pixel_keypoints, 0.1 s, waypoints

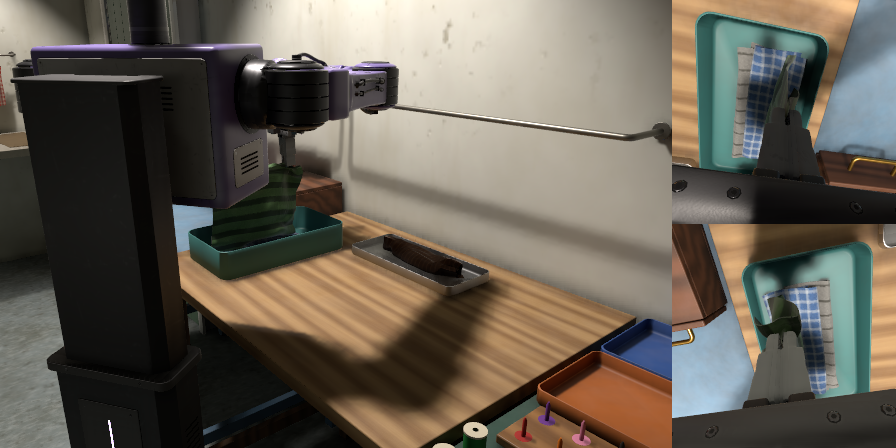R -122 -163 1489, 5 93 37, 61 26 -75, 3. L -272 -124 1380, -2 95 31, -61 -26 75, 2. Base. Camera 536, -1 -95 -32

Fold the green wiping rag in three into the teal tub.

R455344493455412494461415489 L390355492387429493394433489 B500500500
